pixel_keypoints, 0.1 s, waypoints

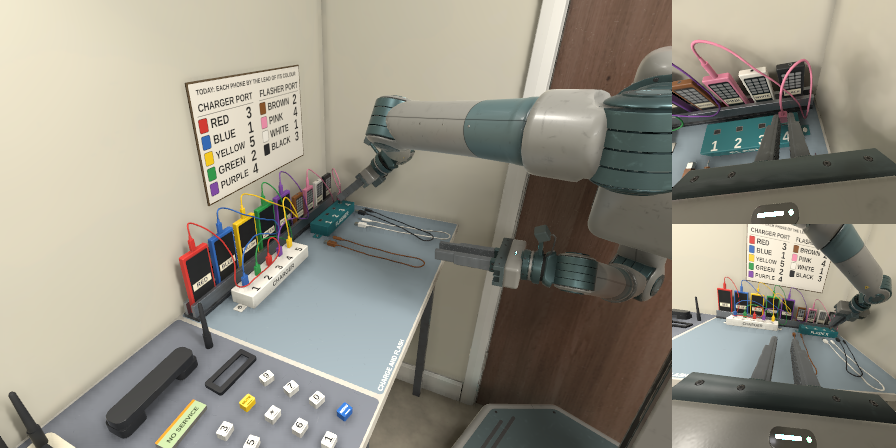R 245 61 862, -86 -13 49, 50 -41 76, 26. L 25 -97 1273, -64 47 60, 44 -42 79, 14. Base. Camera 569, -1 -89 -46

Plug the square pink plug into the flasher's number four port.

R661552500602545500608532500 L530429501507456497505460506 B500499499
